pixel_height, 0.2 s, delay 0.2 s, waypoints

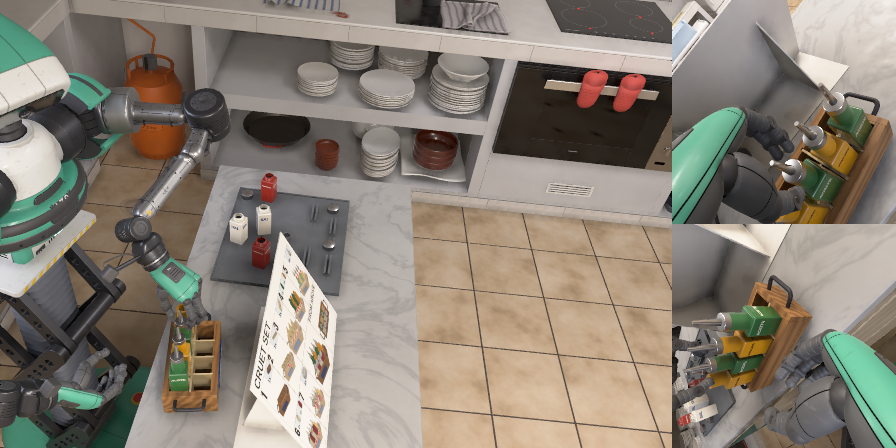R -362 1093 782, 30 7 95, 63 74 -26, 30, tips 15 24 125, 21 70 125, 4 69 125, -12 70 122, -28 72 109. L -240 1069 888, 1 100 0, -91 1 42, 36, tips 15 -21 124, 24 -73 125, 6 -72 125, -10 -40 63, -22 -40 56. Base. Camera 1232, 6 66 75, 100 -9 0

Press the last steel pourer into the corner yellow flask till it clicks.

R111361139499499501501t500500500m500500500r500500500l500499500 L185281251499500500501t500501500i500499500m500499500r500500503l501500503 B500500500
